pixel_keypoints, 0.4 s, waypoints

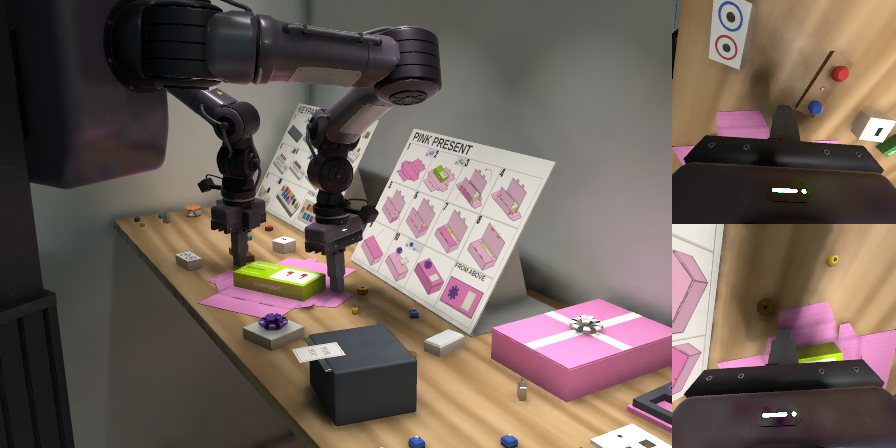R 2 111 1331, 6 97 24, -62 23 -75, 0. L -197 73 1482, -2 95 30, 62 -22 75, 0. Base. Camera 1265, -2 -96 -27

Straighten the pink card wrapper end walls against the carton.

R492487478495578486488585481 L397471461402556461396561460 B500500500
